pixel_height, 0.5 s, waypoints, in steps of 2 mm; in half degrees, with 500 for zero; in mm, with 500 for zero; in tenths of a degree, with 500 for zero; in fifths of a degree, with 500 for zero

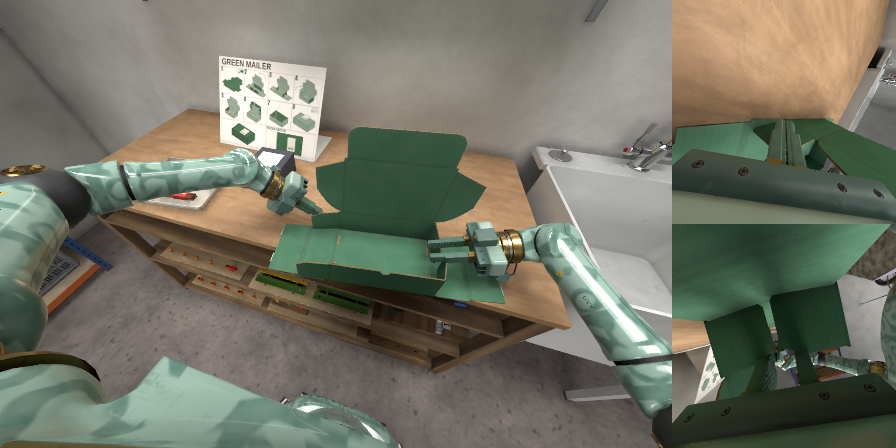R 224 427 280, -93 33 14, -16 -4 -99, 27. L -51 443 416, 73 68 2, 68 -73 1, 0. Base. Head 17 50. Camera 1295, 0 77 64, 100 0 0

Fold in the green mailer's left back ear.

R432251430500500499501 L329236424500486497505 B500500500
